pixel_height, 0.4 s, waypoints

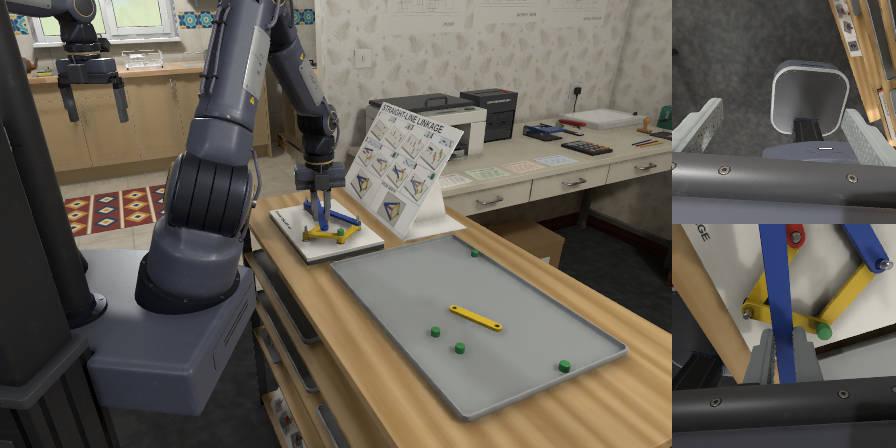R -44 440 991, 0 100 -1, 99 0 15, 15. L -534 209 1033, 0 100 0, 99 0 -14, 110. Base. Camera 536, -1 42 91, 100 2 0

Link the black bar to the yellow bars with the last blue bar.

R306207089500511500485 L098115327 B500500500
